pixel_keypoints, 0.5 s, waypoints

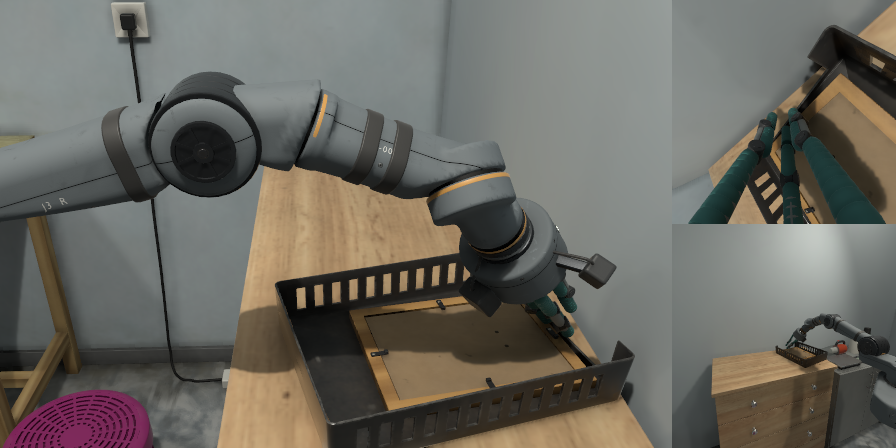R 278 114 776, 53 51 68, 16 73 -67, 22. Base. Camera 500, 0 -88 -47

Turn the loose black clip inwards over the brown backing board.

R680570496705613498719659494 B500500500
